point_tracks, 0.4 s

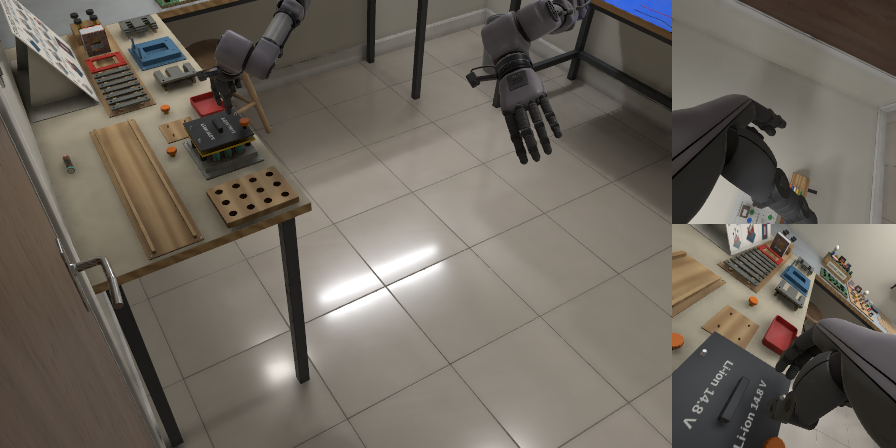R -287 -308 1580, 2 73 68, -44 -61 66, 33, tips 15 23 124, 23 71 126, 5 71 125, -11 40 65, -27 37 59. L 348 -135 1093, 41 90 17, 33 -32 89, 96, tips 15 12 123, 26 -105 124, 5 -106 125, -16 -106 122, -40 -102 103. Base. Camera 1778, -2 -73 -69
0: (216.6, 61.4, 1.498)
1: (227.2, 108.6, 1.562)
2: (220.5, 98.8, 1.597)
3: (0.015, 0.023, 0.124)
4: (0.023, 0.071, 0.126)
5: (0.005, 0.071, 0.125)
6: (-0.011, 0.040, 0.065)
7: (-0.027, 0.037, 0.059)
10: (505.6, 84.3, 1.072)
11: (531.1, 140.7, 1.144)
12: (528.1, 154.3, 1.041)
13: (0.015, 0.012, 0.123)
14: (0.026, -0.105, 0.124)
15: (0.005, -0.106, 0.125)
16: (-0.016, -0.106, 0.122)
17: (-0.040, -0.102, 0.103)
base: (0.000, 0.000, 0.000)

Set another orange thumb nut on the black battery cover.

0: (193.4, 52.4, 1.533)
1: (206.9, 98.2, 1.600)
2: (196.2, 90.1, 1.630)
3: (0.014, 0.022, 0.124)
4: (0.022, 0.072, 0.125)
6: (-0.011, 0.040, 0.066)
7: (-0.027, 0.038, 0.059)
10: (505.7, 84.4, 1.072)
11: (531.1, 140.9, 1.144)
12: (528.2, 154.4, 1.041)
